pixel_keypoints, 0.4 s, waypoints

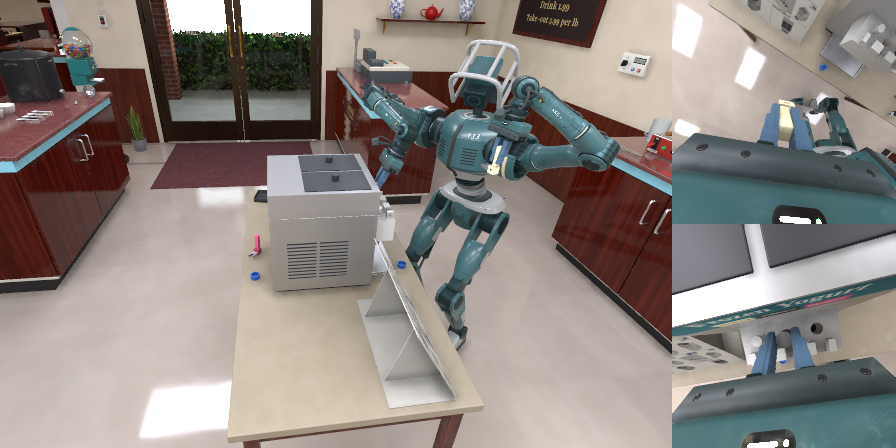R 152 -148 1413, -45 80 40, -15 -51 84, 21. L 486 -197 1165, -19 87 45, -43 -49 76, 13. Base. Camera 944, 3 -85 -52

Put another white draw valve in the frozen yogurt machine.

R557397501541442508540438495 L674343500657400496661404504 B500500500
